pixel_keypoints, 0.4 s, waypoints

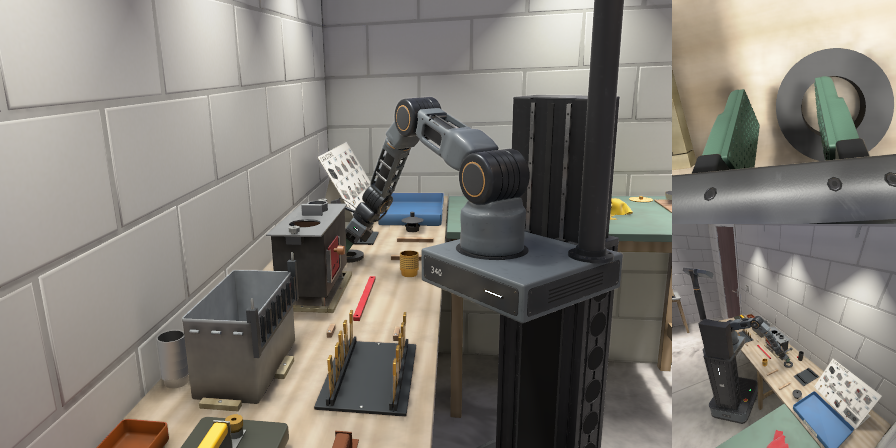R 25 69 1829, -53 77 34, 23 -26 94, 45. Base. Camera 594, -4 -97 -26

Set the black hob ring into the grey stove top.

R528500504506549505509539504
